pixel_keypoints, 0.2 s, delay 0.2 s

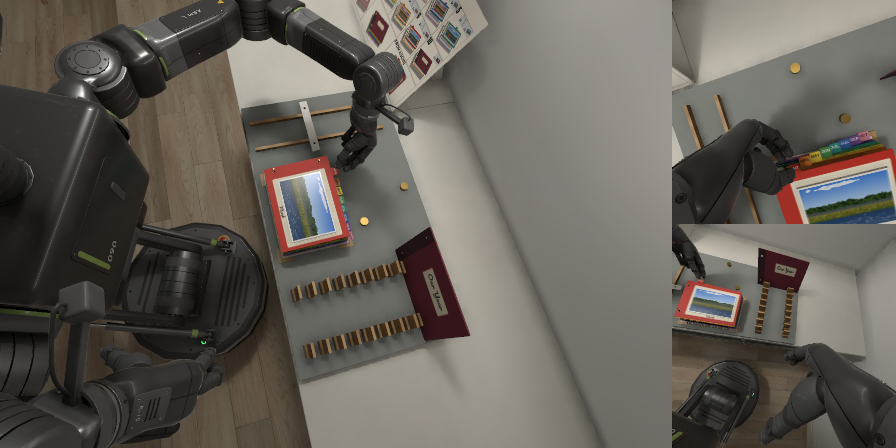R -221 169 439, -49 3 87, 85 25 47, 96, tips 15 -12 123, 23 106 124, 6 106 125, -10 40 66, -22 39 60. L 15 -139 801, -63 65 42, -50 7 -86, 13, tips 15 -33 124, 24 -61 125, 6 -61 125, -10 -41 66, -21 -39 60. Base. Camera 1592, 9 -32 -94

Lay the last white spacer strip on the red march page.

R332753500275691500373700500t500500500m500500500r500500501l501500500 L538343466498398495510401494i500500500m500500500r500500500l500500499 B500500500
